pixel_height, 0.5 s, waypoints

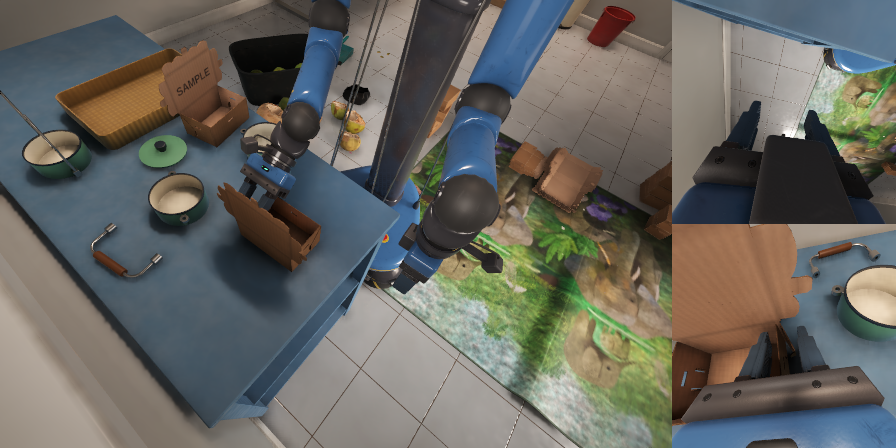R -136 544 348, -48 58 -66, -81 0 59, 37. L 195 520 227, 0 100 0, 59 0 81, 64. Base. Camera 593, 9 85 53, 99 -10 0

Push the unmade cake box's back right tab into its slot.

R243216045507500495463 L410271074 B500500500
